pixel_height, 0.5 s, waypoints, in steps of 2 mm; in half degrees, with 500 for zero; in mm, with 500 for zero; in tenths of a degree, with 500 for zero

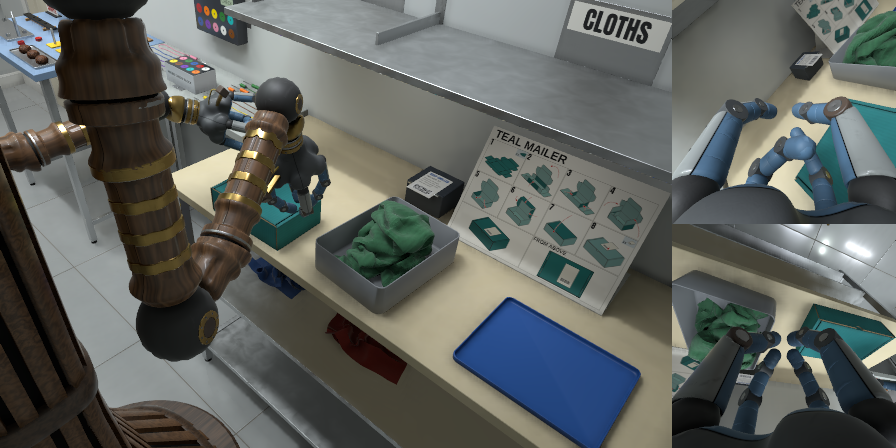R -49 672 935, 12 96 26, -36 -20 91, 20, tips 0 -20 179, 19 0 179, 0 20 179, -20 0 178. L -149 647 1233, 92 31 24, 31 -21 -93, 0, tips 0 30 179, 27 0 179, 0 26 113, -28 0 179. Base. Camera 1733, 2 61 79, 100 -4 0

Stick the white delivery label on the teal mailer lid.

R300203531500500500499t500500500i500500500m500500500r500500500 L267126543500500500500t500500500i500500500m500500500r499500500 B549476496
